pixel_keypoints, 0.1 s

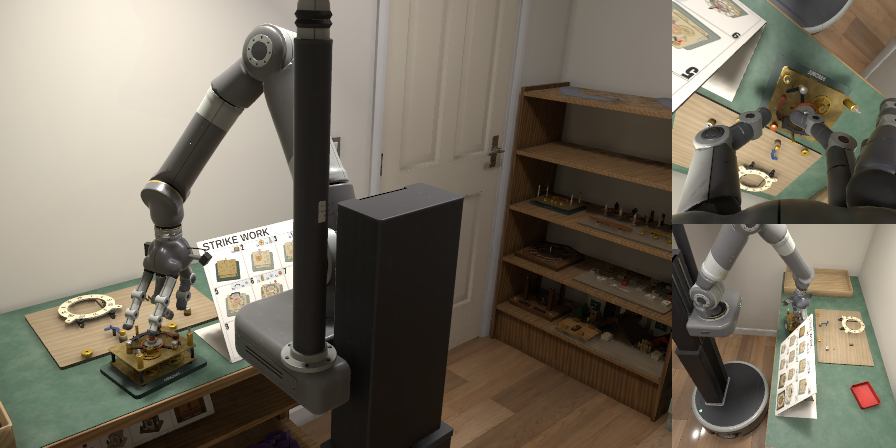R -376 193 1457, -3 94 35, -36 31 -88, 24, tips 0 -29 175, 30 122 159, 0 19 177, -30 123 158. Base. Camera 842, 3 -94 -35

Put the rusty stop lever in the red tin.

R335555501345618503331632499t500503500i500502498m500502501r500502499 B500500500
